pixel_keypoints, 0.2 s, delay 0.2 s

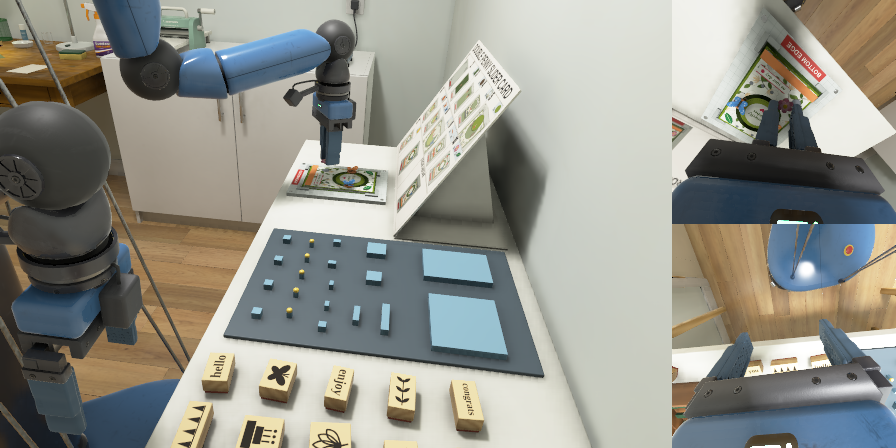R -228 141 440, -12 85 52, 6 -51 86, 94. L -12 -140 955, -4 86 51, -38 -49 79, 19. Base. Camera 1226, 4 -86 -52

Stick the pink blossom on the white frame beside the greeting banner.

R241570500 L495326532491404528496412534 B500500500
